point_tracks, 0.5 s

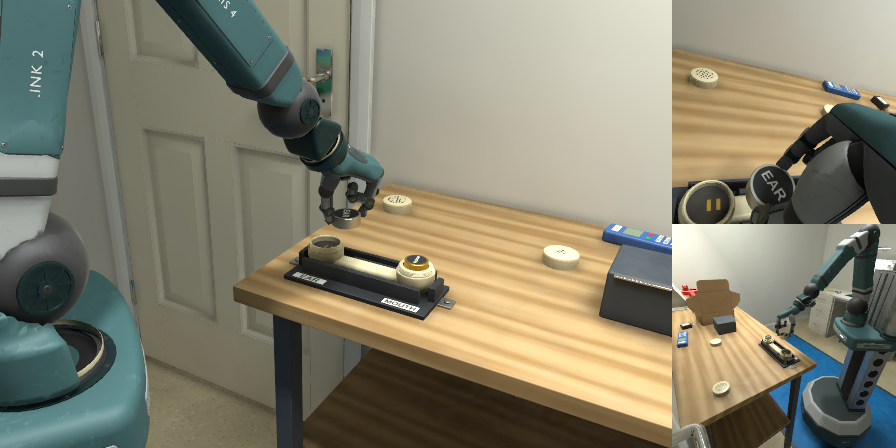R 18 -18 940, -11 74 66, 91 -19 37, 24, tips 15 19 124, 15 72 125, 6 44 63. Base. Camera 480, 1 -92 -40
0: (358.0, 145.1, 0.861)
1: (333.6, 213.9, 0.932)
2: (360.2, 208.6, 0.948)
3: (0.015, 0.019, 0.124)
4: (0.015, 0.072, 0.125)
5: (0.006, 0.044, 0.063)
base: (0.000, 0.000, 0.000)

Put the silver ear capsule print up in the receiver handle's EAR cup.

0: (344.6, 144.5, 0.872)
1: (325.4, 212.1, 0.945)
2: (342.6, 208.3, 0.956)
3: (0.016, 0.032, 0.122)
4: (0.017, 0.060, 0.123)
